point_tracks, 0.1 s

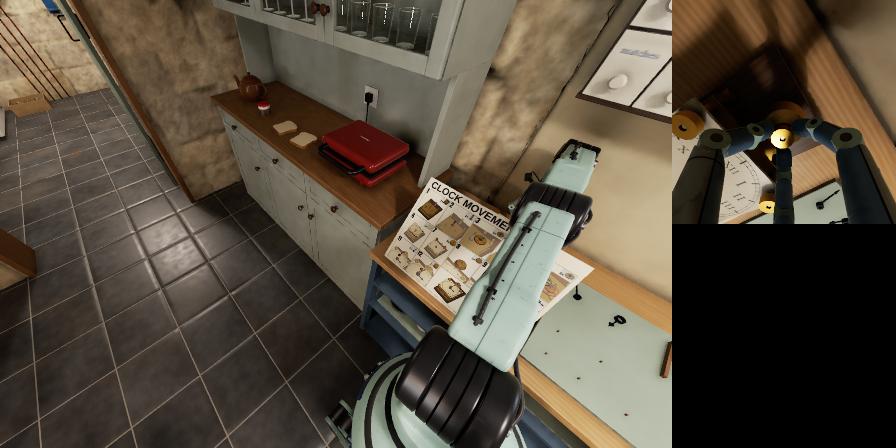R 638 -15 866, -3 67 74, 87 38 -31, 26, tips 0 -21 146, 19 7 146, -19 11 146. Base. Camera 1529, 0 -66 -75
0: (543.1, 192.2, 0.778)
1: (513.5, 216.3, 0.873)
2: (528.0, 221.3, 0.859)
3: (0.000, -0.021, 0.146)
4: (0.019, 0.007, 0.146)
5: (-0.019, 0.011, 0.146)
base: (0.000, 0.000, 0.000)

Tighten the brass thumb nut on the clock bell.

0: (543.3, 192.1, 0.777)
1: (513.2, 216.1, 0.873)
2: (528.6, 221.3, 0.859)
3: (0.000, -0.022, 0.146)
4: (0.020, 0.009, 0.146)
